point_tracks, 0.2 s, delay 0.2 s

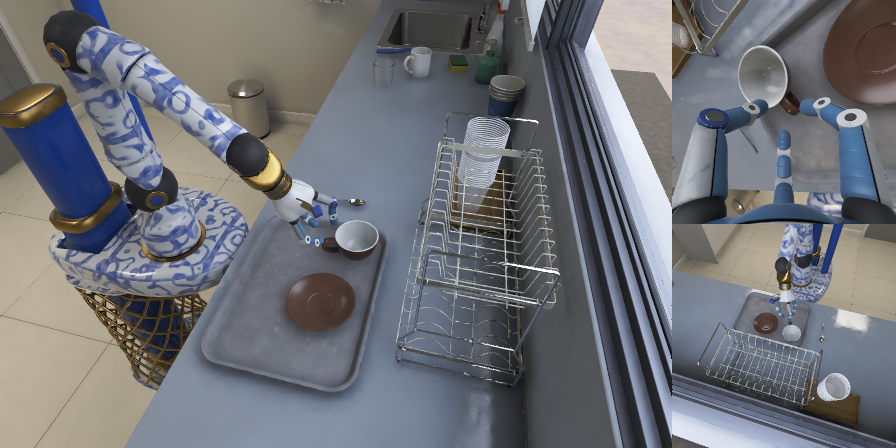R -32 7 913, 51 52 69, -83 52 22, 42, tips 0 -29 147, 25 15 146, -25 14 147. Camera 1660, -3 -71 -70
0: (288.4, 195.6, 0.831)
1: (332.0, 219.0, 0.907)
2: (308.9, 233.6, 0.920)
3: (0.000, -0.029, 0.147)
4: (0.025, 0.015, 0.146)
5: (-0.025, 0.014, 0.147)

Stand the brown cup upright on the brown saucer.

0: (293.3, 196.6, 0.848)
1: (336.0, 221.5, 0.920)
2: (312.8, 234.6, 0.936)
5: (-0.026, 0.014, 0.147)
